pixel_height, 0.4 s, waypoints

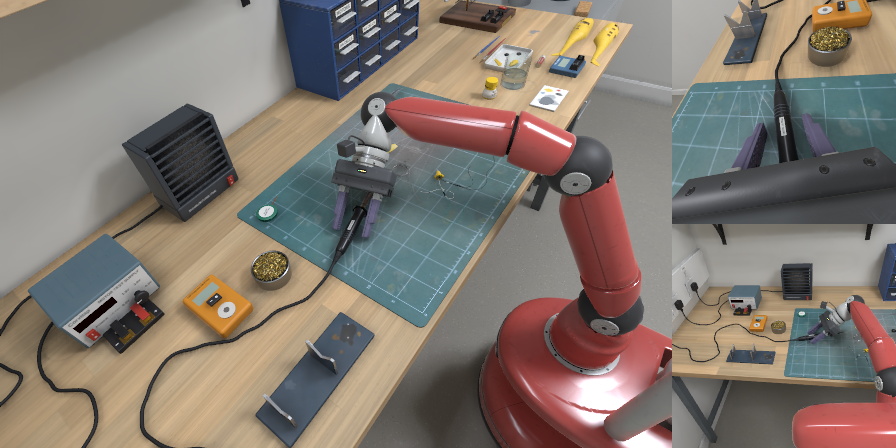R -33 569 489, -32 63 -70, -91 0 41, 50. Camera 587, -8 75 66, 99 11 0

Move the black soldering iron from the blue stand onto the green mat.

R350221032500502500514
